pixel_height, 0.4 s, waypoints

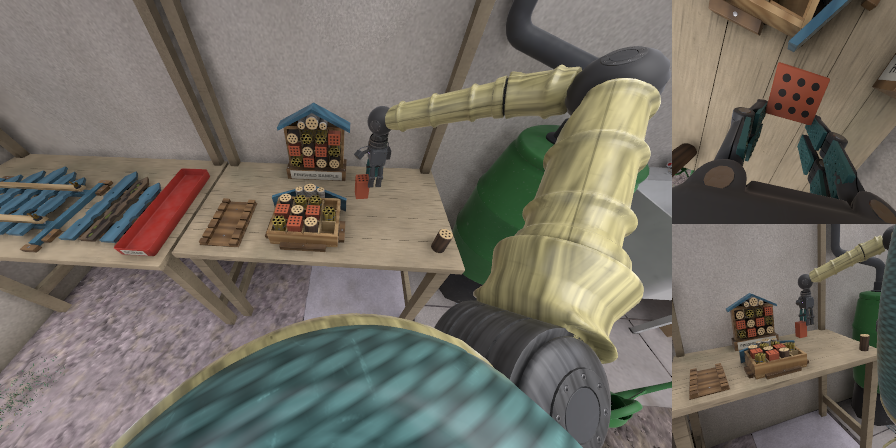R 149 565 722, 2 100 1, -6 -1 100, 51. Head -26 49. Camera 737, 0 76 65, 100 0 0

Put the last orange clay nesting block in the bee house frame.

R339186170499514501492 E500500
